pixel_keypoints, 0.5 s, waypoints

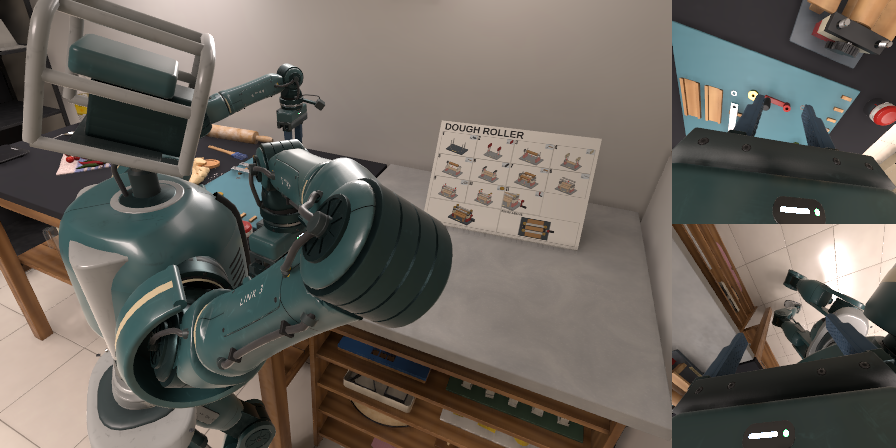R -71 100 677, 0 86 52, -54 44 -72, 110. L -127 -236 1321, 1 85 52, -36 49 -79, 53. Base. Camera 1573, 0 -85 -52

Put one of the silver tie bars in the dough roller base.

R450495499 L410313559410374557420362556 B499500500
